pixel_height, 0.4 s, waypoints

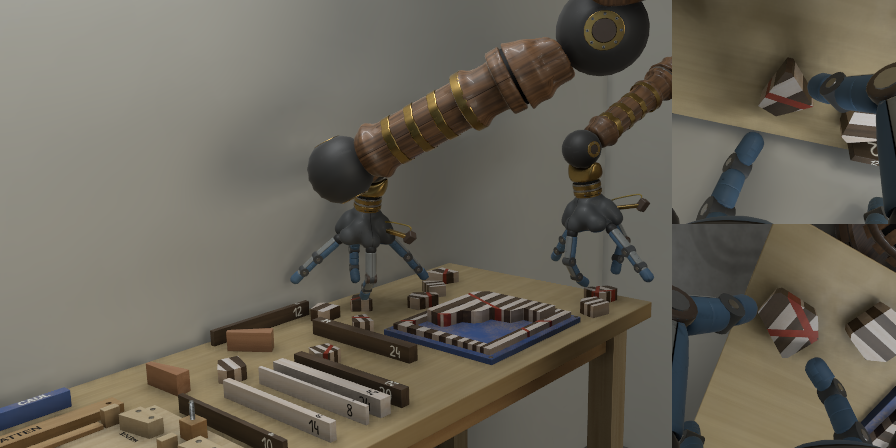R 563 529 1853, 16 99 1, -89 15 -43, 68, tips 0 -44 179, 146 0 157, 0 44 179, -146 0 158. L 33 532 1849, -11 98 17, 21 19 -96, 62, tips 0 41 179, 146 0 158, 0 -41 179, -146 0 158. Base. Camera 590, -1 21 98, 100 4 0

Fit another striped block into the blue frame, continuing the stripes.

R599272062500500500501t500500500i501500500m500500500r500500500 L359283059500503499490t500496500i501500500m500505500r499500500 B500500500
